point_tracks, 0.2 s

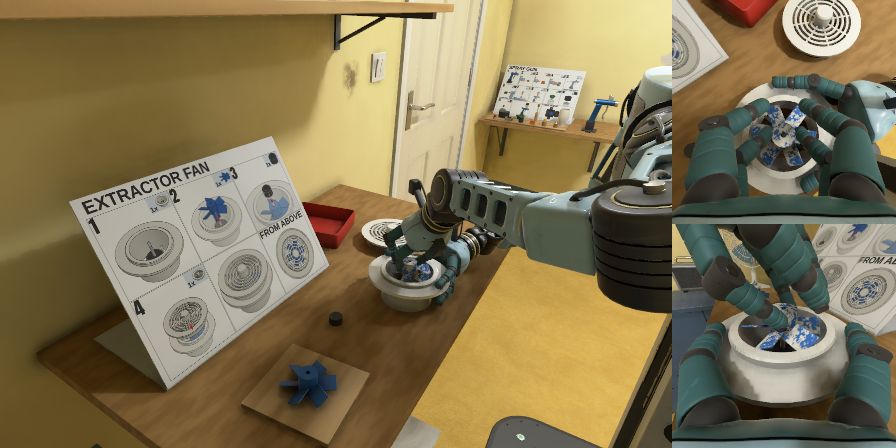R 152 101 872, -81 34 -48, -59 -38 71, 112, tips 20 -68 130, 19 71 129, -19 70 130, -19 -70 129. L 136 55 852, -21 47 86, 94 -13 31, 29, tips 19 23 131, 19 -23 131, -19 -19 132, -19 19 132. Base. Camera 520, 2 -89 -45
0: (454.4, 251.6, 0.930)
1: (438.1, 291.0, 0.825)
2: (390.0, 259.5, 0.919)
3: (0.020, -0.068, 0.130)
4: (0.019, 0.071, 0.129)
5: (-0.019, 0.070, 0.130)
6: (-0.019, -0.070, 0.129)
10: (431.4, 222.4, 0.749)
11: (417.7, 250.0, 0.859)
12: (394.7, 253.8, 0.844)
13: (0.019, 0.023, 0.131)
14: (0.019, -0.023, 0.131)
15: (-0.019, -0.019, 0.132)
16: (-0.019, 0.019, 0.132)
base: (0.000, 0.000, 0.000)

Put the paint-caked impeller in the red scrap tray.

0: (454.1, 253.2, 0.931)
1: (437.8, 293.0, 0.827)
2: (389.8, 261.5, 0.921)
3: (0.018, -0.068, 0.130)
10: (421.0, 192.2, 0.755)
11: (407.1, 223.8, 0.865)
12: (384.6, 227.8, 0.848)
15: (-0.019, -0.002, 0.127)
16: (-0.019, 0.002, 0.126)
